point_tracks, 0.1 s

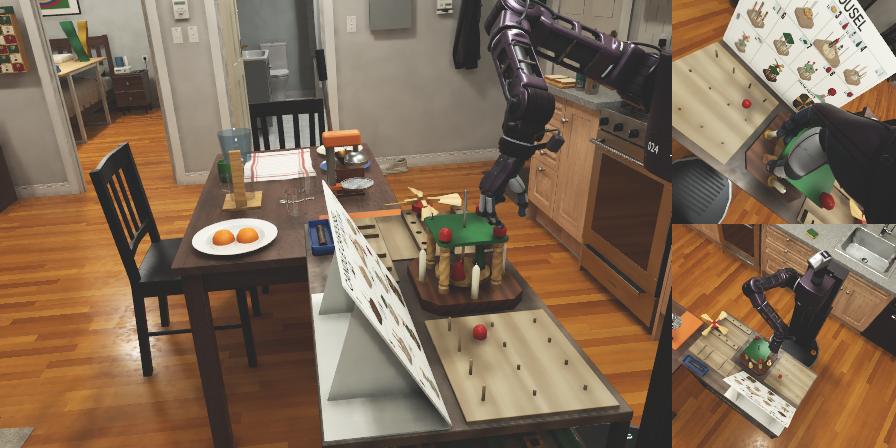R 324 -14 1001, 40 82 41, -91 42 4, 33, tips 12 17 105, 20 62 106, 5 63 105, -8 34 55, -18 33 50. Base. Camera 617, -5 -91 -40
0: (490.9, 159.6, 0.952)
1: (522.0, 209.6, 1.000)
2: (495.7, 221.6, 1.002)
3: (0.012, 0.017, 0.105)
4: (0.020, 0.062, 0.106)
5: (0.005, 0.063, 0.105)
6: (-0.008, 0.034, 0.055)
7: (-0.018, 0.033, 0.050)
base: (0.000, 0.000, 0.000)

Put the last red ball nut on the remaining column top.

0: (486.9, 183.6, 0.908)
1: (507.5, 230.2, 0.981)
2: (488.3, 246.5, 0.963)
6: (-0.008, 0.034, 0.054)
